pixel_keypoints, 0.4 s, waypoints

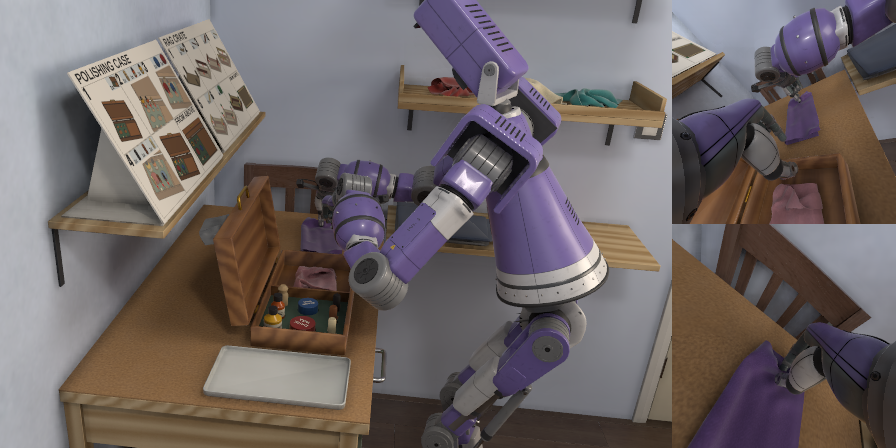R -45 -6 2054, -5 93 38, 0 -38 93, 0, tips 16 40 123, 17 55 124, 6 45 64, -10 42 57. L 2 17 1721, -12 82 56, 31 57 -76, 24, tips 15 -20 124, 15 -74 126, 6 -44 74, -10 -40 66. Base. Camera 826, 5 -92 -39

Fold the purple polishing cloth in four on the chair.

R486443500485498498485494502t498489501i498509501m500498510r500498509 L505451500502515502497502498t500500500i500500500m500500499r500499499 B500500500
